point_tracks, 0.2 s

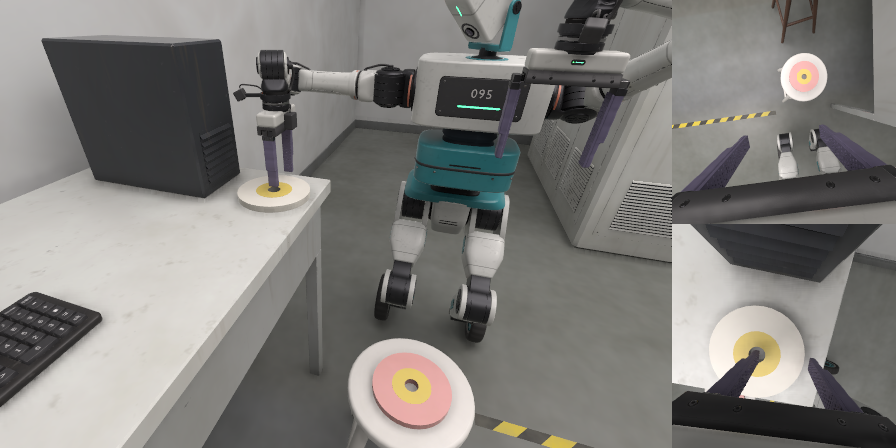R -142 -130 887, -1 85 52, 25 -50 83, 90. L 367 -124 608, -1 85 52, -96 -16 24, 128. Camera 1191, 1 -85 -52
0: (276.9, 127.0, 0.825)
1: (272.0, 181.5, 0.842)
2: (288.2, 165.5, 0.933)
10: (565.3, 81.5, 0.545)
11: (496.2, 148.8, 0.626)
12: (587.8, 158.3, 0.589)

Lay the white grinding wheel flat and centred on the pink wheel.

0: (277.4, 132.7, 0.832)
1: (272.5, 186.6, 0.849)
2: (288.4, 170.3, 0.940)
10: (565.5, 81.5, 0.545)
11: (496.3, 148.9, 0.625)
12: (588.0, 158.4, 0.589)
